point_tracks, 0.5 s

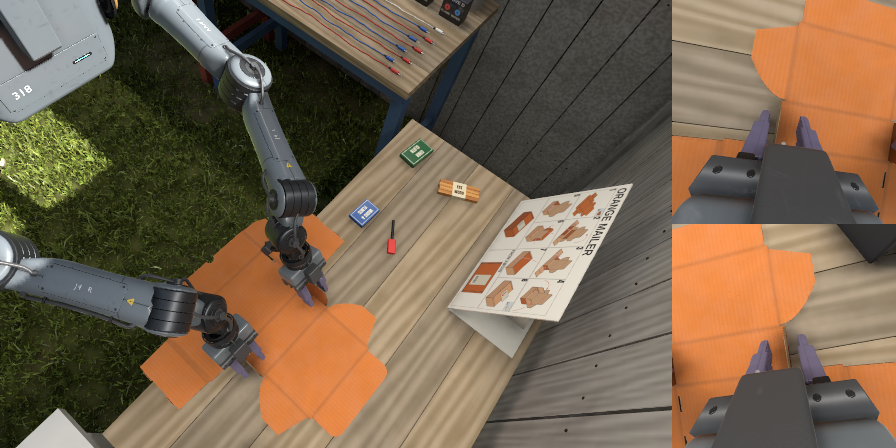R -188 303 930, 28 67 69, -65 66 -38, 39. L -50 165 1013, 26 70 66, -65 64 -42, 40. Base. Camera 1025, 10 -45 -89
0: (224.1, 334.3, 0.848)
1: (259.0, 350.8, 0.941)
2: (239.5, 371.9, 0.919)
10: (298.2, 259.7, 0.933)
11: (305.5, 301.1, 1.000)
12: (322.2, 283.4, 1.025)
base: (0.000, 0.000, 0.000)

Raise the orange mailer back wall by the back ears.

0: (223.6, 337.8, 0.849)
1: (257.2, 353.7, 0.944)
2: (236.9, 375.5, 0.920)
10: (301.4, 259.4, 0.939)
11: (307.9, 299.7, 1.009)
12: (324.7, 281.8, 1.033)
